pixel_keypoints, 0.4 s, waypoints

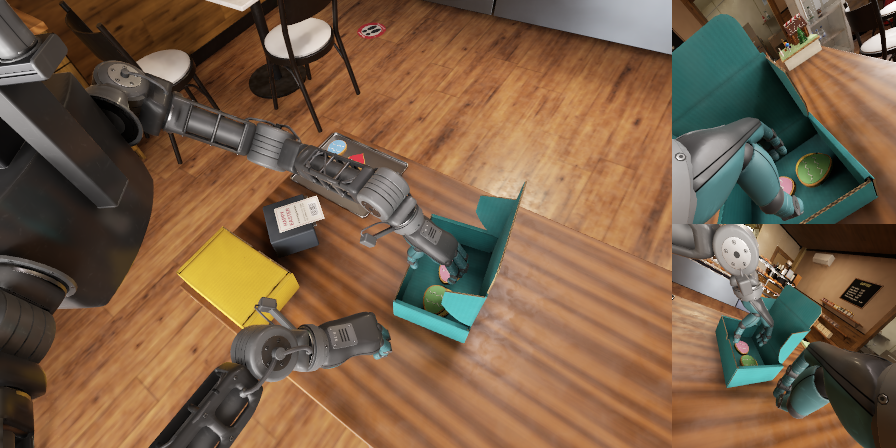R 58 204 679, 34 45 82, 89 -43 -13, 0, tips 14 42 123, 22 51 125, 4 50 125, -12 51 122. L 202 97 808, 17 56 81, -88 -29 38, 64, tips 15 -7 124, 21 -86 125, 4 -86 125, -12 -86 122. Base. Camera 839, -14 -56 -82

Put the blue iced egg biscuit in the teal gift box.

R511647501t501501500i500499500m500499500r500500500 L555423596539468585575484585t500500500i500500500m500500500r500500500 B500500500
